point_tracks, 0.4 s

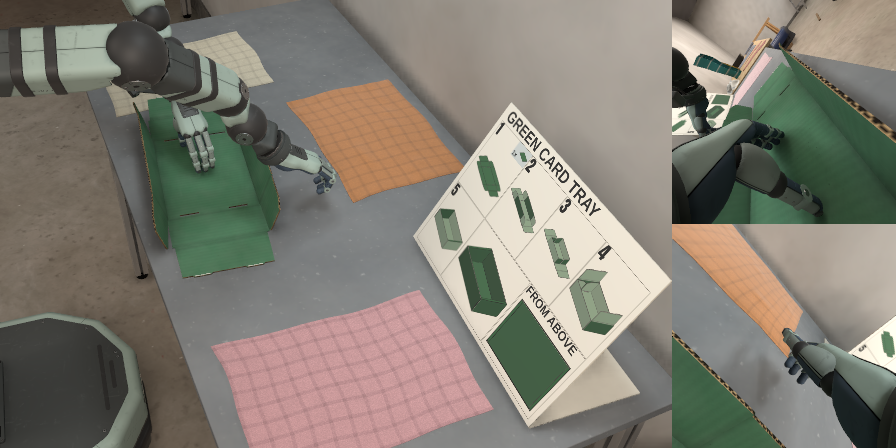R -62 -63 1451, -1 73 68, 96 -17 20, 0, tips 54 80 67, 19 67 88, 4 70 94, -11 65 89. L -290 -139 1566, 1 75 66, -48 -57 67, 81, tips 13 10 104, 18 -89 104, 3 -88 106, -11 -90 102. Base. Camera 982, 2 -73 -68
0: (300.7, 137.0, 1.370)
1: (296.7, 189.8, 1.449)
2: (307.2, 188.1, 1.453)
3: (0.054, 0.080, 0.067)
4: (0.019, 0.067, 0.088)
5: (0.004, 0.070, 0.094)
6: (-0.011, 0.065, 0.089)
10: (182.2, 102.9, 1.487)
11: (182.1, 141.3, 1.599)
12: (199.8, 167.1, 1.532)
13: (0.013, 0.010, 0.104)
14: (0.018, -0.089, 0.104)
15: (0.003, -0.088, 0.106)
16: (-0.011, -0.090, 0.102)
base: (0.000, 0.000, 0.000)

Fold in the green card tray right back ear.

0: (311.5, 152.4, 1.350)
1: (308.8, 204.5, 1.431)
2: (319.3, 202.5, 1.435)
3: (0.055, 0.081, 0.067)
5: (0.005, 0.070, 0.094)
6: (-0.011, 0.066, 0.089)
10: (182.7, 108.6, 1.496)
11: (182.7, 147.3, 1.605)
12: (198.4, 170.7, 1.547)
13: (0.011, -0.010, 0.108)
15: (0.003, -0.076, 0.108)
